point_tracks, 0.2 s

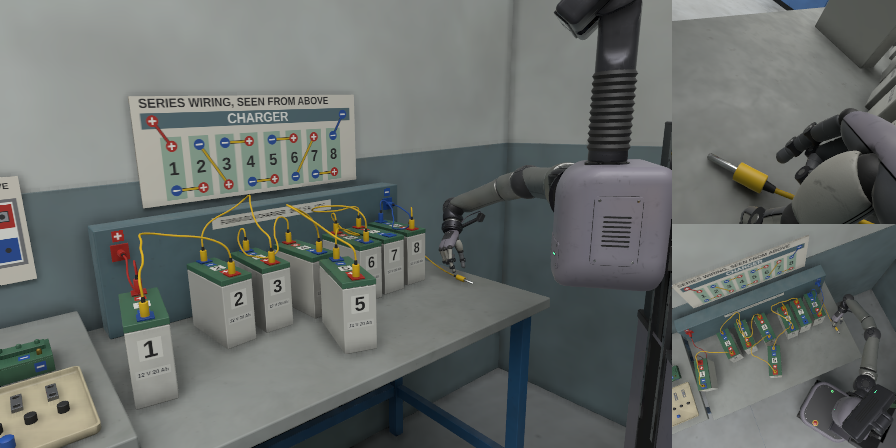R 373 131 1437, 30 95 -5, -70 19 -69, 27, tips 12 12 104, 13 67 105, 5 37 63, -9 33 56. Base. Camera 503, -4 -97 -22
0: (445.1, 228.4, 1.442)
1: (461.3, 264.0, 1.453)
2: (453.2, 267.8, 1.420)
3: (0.012, 0.012, 0.104)
4: (0.013, 0.067, 0.105)
5: (0.005, 0.037, 0.063)
6: (-0.009, 0.033, 0.056)
base: (0.000, 0.000, 0.000)

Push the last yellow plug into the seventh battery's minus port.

0: (445.1, 230.5, 1.445)
1: (461.5, 266.0, 1.456)
2: (453.3, 269.9, 1.423)
4: (0.012, 0.068, 0.105)
6: (-0.009, 0.033, 0.055)
